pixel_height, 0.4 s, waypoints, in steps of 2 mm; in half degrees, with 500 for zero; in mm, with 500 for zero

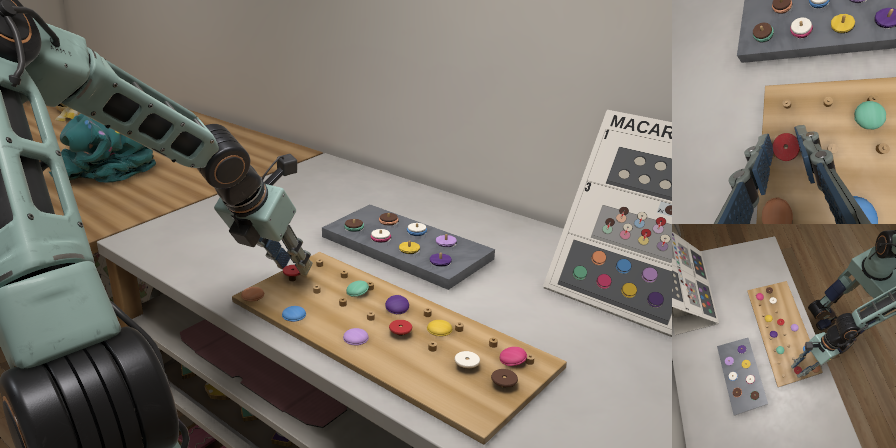R -90 571 1031, 27 84 48, 86 1 -51, 31. Camera 1421, -1 44 90, 100 3 0

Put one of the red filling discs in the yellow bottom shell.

R337232441500500500492
